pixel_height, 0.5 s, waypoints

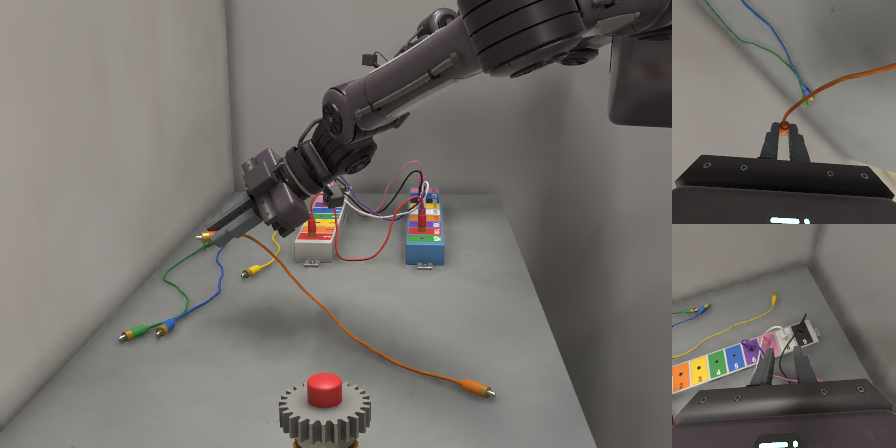R 43 286 1572, -57 79 23, 36 -1 93, 27. L -161 300 1003, -82 58 3, 33 52 -79, 13. Base. Camera 437, 0 28 96, 100 1 0

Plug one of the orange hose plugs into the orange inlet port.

R358142151500500500500 L277201145558479505487 B500500500
